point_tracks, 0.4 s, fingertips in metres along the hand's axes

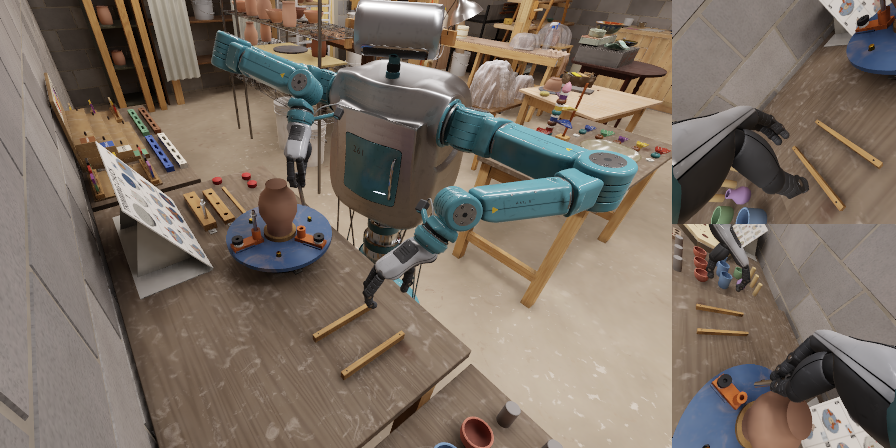R -90 -106 846, -4 79 61, -24 59 -77, 0, tips 15 38 124, 23 48 125, 6 56 125. L 107 142 696, -4 79 62, 90 -24 37, 64, tips 15 -7 124, 24 -86 126, 6 -86 126. Base. Camera 706, 3 -79 -61
0: (297.4, 134.7, 0.772)
1: (300.2, 178.6, 0.853)
2: (297.7, 182.5, 0.838)
3 thumb: (0.015, 0.038, 0.124)
4 index: (0.023, 0.048, 0.125)
5 middle: (0.006, 0.056, 0.125)
10: (395.9, 249.0, 0.622)
11: (404.0, 285.9, 0.712)
12: (369.5, 299.0, 0.681)
13 thumb: (0.015, -0.007, 0.124)
14 index: (0.024, -0.086, 0.126)
15 middle: (0.006, -0.086, 0.126)
base: (0.000, 0.000, 0.000)

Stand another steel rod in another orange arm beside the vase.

0: (298.0, 157.2, 0.808)
1: (300.7, 197.4, 0.888)
2: (298.2, 201.4, 0.873)
3 thumb: (0.014, 0.047, 0.121)
4 index: (0.024, 0.051, 0.125)
5 middle: (0.006, 0.050, 0.122)
10: (395.9, 249.0, 0.622)
11: (403.9, 285.8, 0.712)
12: (369.5, 298.9, 0.681)
13 thumb: (0.015, -0.008, 0.124)
15 middle: (0.006, -0.087, 0.126)
